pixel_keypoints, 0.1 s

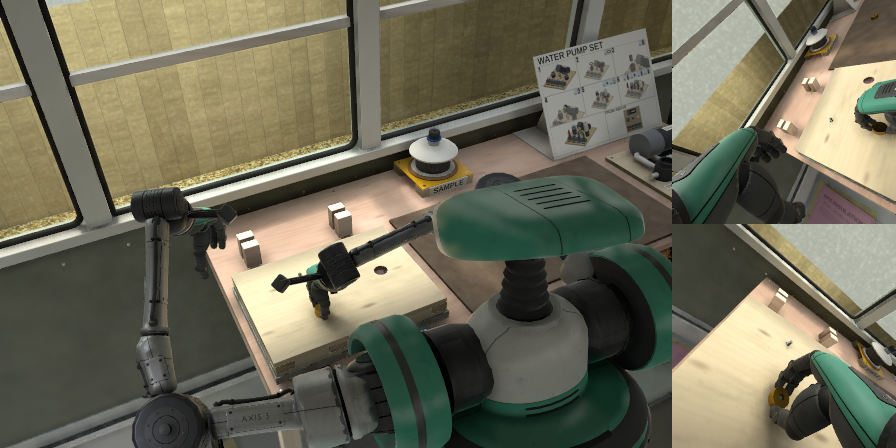R -28 169 1234, 6 79 61, -28 -57 77, 21, tips 16 28 124, 24 64 125, 6 63 124, -10 43 56, -22 42 51. L -230 62 1133, 6 79 61, -16 61 -78, 70, tips 15 -4 124, 21 -89 126, 4 -90 125, -13 -90 122, -28 -92 108. Base. Camera 950, -6 -79 -60

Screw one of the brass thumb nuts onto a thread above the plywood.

R481556501487630505484616497t494500499i500501500m500500500r500500500l500500500 L363470501367574499383524502t500501500i500500500m500500500r500500500l500500500 B500500500
